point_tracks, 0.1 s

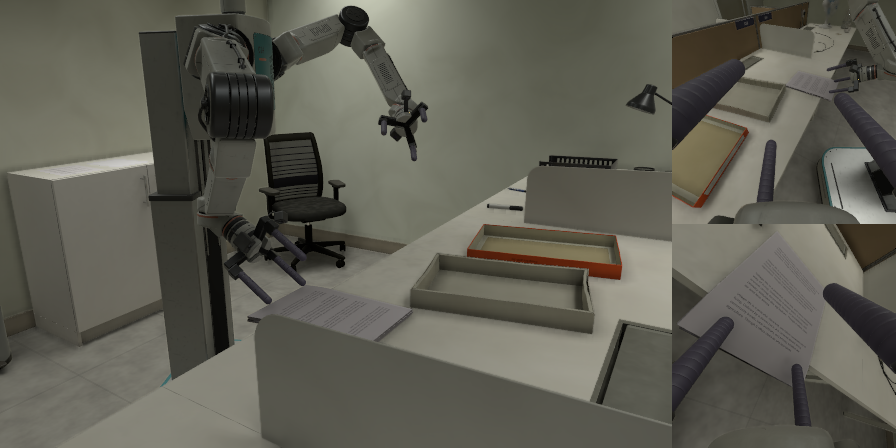R -97 117 1098, 72 60 -34, 40 -77 -51, 116. L 199 -243 1436, -8 48 -88, -98 -19 -1, 116. Camera 462, -2 -96 -27
0: (251.6, 243.5, 1.139)
1: (278.4, 300.2, 1.132)
2: (300.8, 254.7, 1.063)
10: (405.0, 122.5, 1.541)
11: (382.4, 131.1, 1.436)
12: (430.4, 140.3, 1.437)

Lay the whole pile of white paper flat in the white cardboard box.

0: (244.0, 246.8, 1.155)
1: (271.6, 302.1, 1.146)
2: (291.8, 255.9, 1.078)
10: (405.0, 122.7, 1.541)
11: (382.5, 131.2, 1.436)
12: (430.5, 140.5, 1.437)
